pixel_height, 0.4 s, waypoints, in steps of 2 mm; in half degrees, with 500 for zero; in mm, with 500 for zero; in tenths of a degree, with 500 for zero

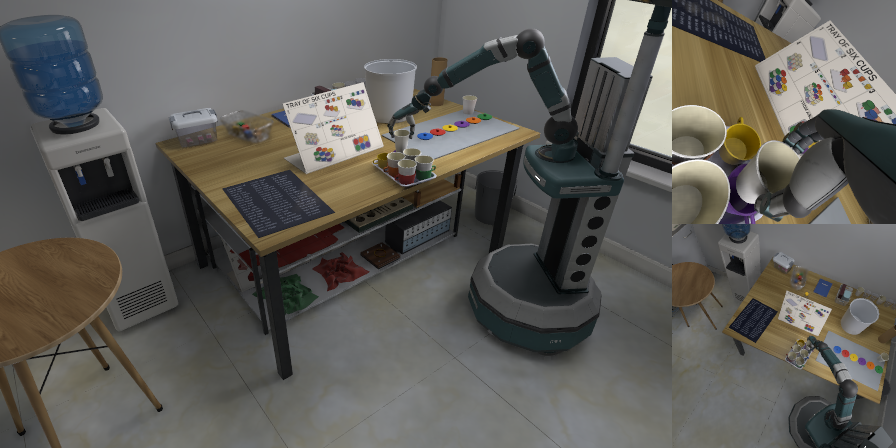R 244 796 1816, 0 100 0, -95 0 31, 57, tips 15 10 125, 22 82 126, 4 82 125. Base. Camera 1678, -2 56 83, 100 4 0

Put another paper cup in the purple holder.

R400145417500500500485t500505500i499496500m500499500 B500500500
